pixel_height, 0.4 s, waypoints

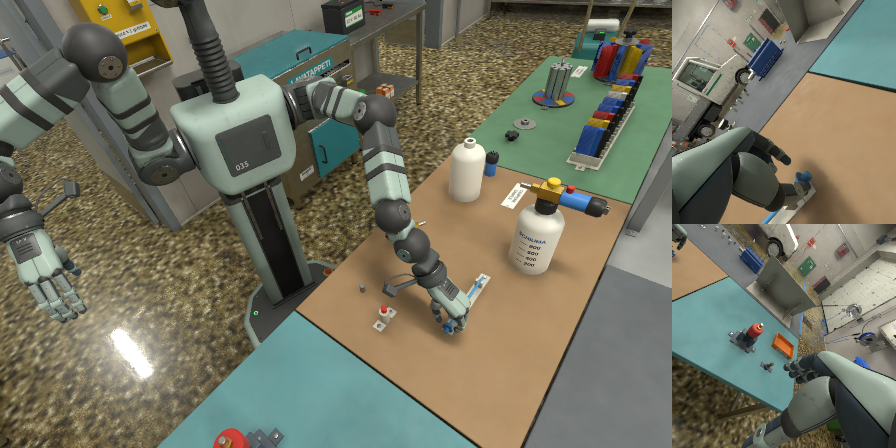R -509 432 364, 0 100 0, 51 0 -86, 81, tips 13 -10 103, 18 89 104, 3 90 105, -11 90 102. L 135 709 407, 0 100 0, -76 0 65, 15, tips 13 -20 105, 13 -59 105, 5 -36 62, -9 -34 56. Base. Camera 760, -10 68 72, 99 15 0

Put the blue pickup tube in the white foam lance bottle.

R075289327500500500500 L446328026501501501488t500492500i501509500m500500501r500500500 B500499500
